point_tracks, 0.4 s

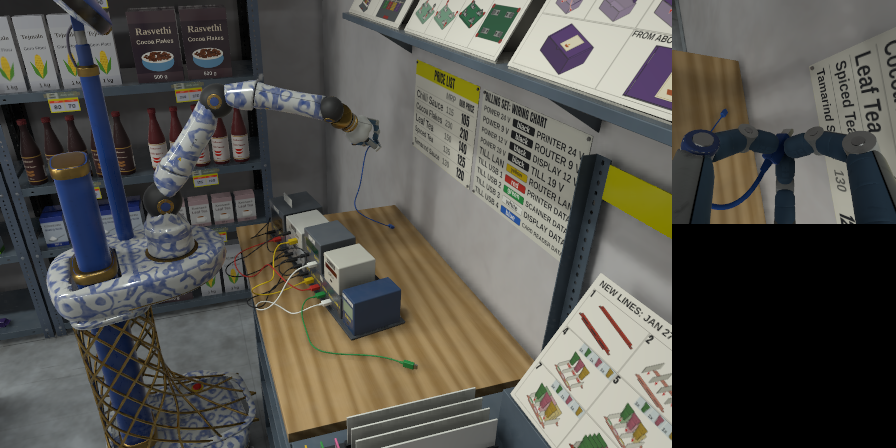R 129 -267 1733, 57 25 78, 82 -19 -54, 8, tips 0 -15 133, 8 4 131, -11 7 133. Base. Camera 1790, -2 -89 -46
0: (354.6, 126.5, 1.639)
1: (370.8, 142.2, 1.740)
2: (378.3, 139.8, 1.725)
3: (0.000, -0.015, 0.133)
4: (0.008, 0.004, 0.131)
5: (-0.011, 0.007, 0.133)
base: (0.000, 0.000, 0.000)

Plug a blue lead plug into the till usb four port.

0: (349.0, 112.2, 1.612)
1: (368.6, 128.7, 1.707)
2: (373.8, 127.0, 1.696)
3: (0.000, -0.011, 0.131)
5: (-0.009, 0.003, 0.131)
